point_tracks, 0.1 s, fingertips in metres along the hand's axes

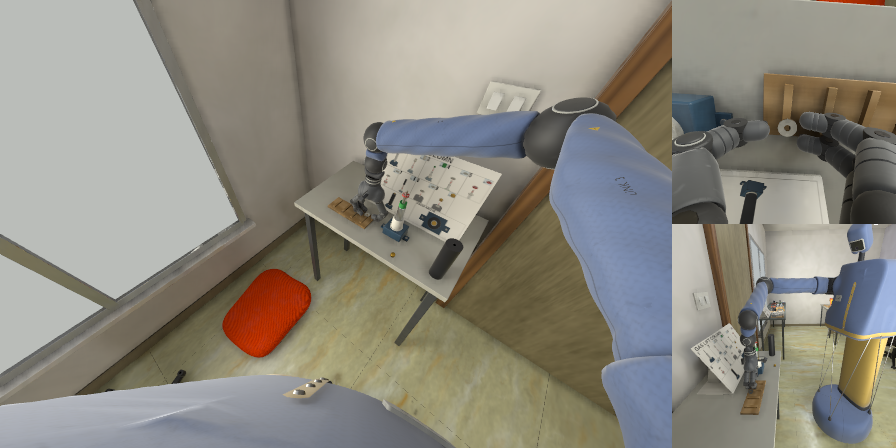R 140 -38 974, 0 67 74, -76 -47 44, 34, tips 0 -29 158, 15 27 160, -15 27 160. Base. Camera 716, 0 -67 -74
0: (370.2, 193.0, 0.885)
1: (372.3, 217.2, 0.962)
2: (362.1, 211.5, 0.985)
3 thumb: (0.000, -0.029, 0.158)
4 index: (0.015, 0.027, 0.160)
5 middle: (-0.015, 0.027, 0.160)
base: (0.000, 0.000, 0.000)

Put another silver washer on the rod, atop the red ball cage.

0: (370.2, 192.9, 0.885)
1: (371.3, 216.6, 0.964)
2: (363.1, 212.1, 0.983)
3 thumb: (0.000, -0.022, 0.158)
4 index: (0.015, 0.023, 0.160)
5 middle: (-0.015, 0.023, 0.160)
